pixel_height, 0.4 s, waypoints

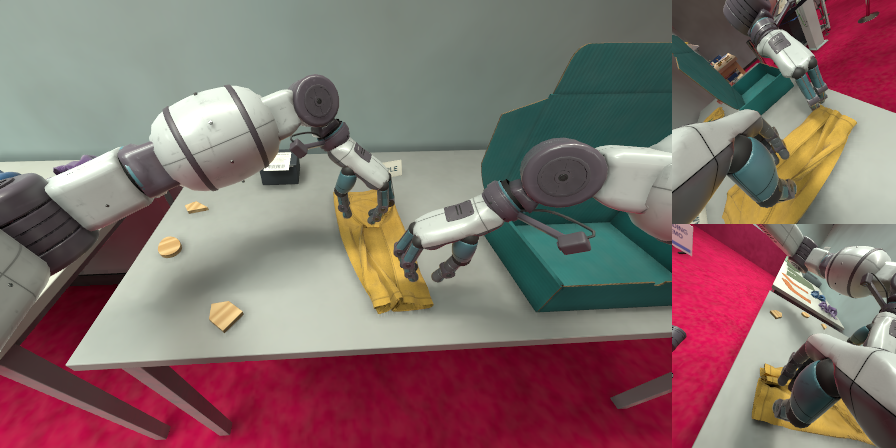R 171 400 307, -2 100 1, -98 -2 18, 24, tips 22 37 153, 30 81 155, 6 81 154. L 55 380 458, -5 100 3, -99 -6 15, 36, tips 21 -30 153, 30 -86 155, 6 -86 155. Base. Head -5 42. Camera 489, 0 67 74, 100 0 0

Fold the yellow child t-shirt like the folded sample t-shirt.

R427272087502509512489t500505499i500494499m500496500 L361228107497489488505t500503500i500498500m500498500 B500500500 E499499
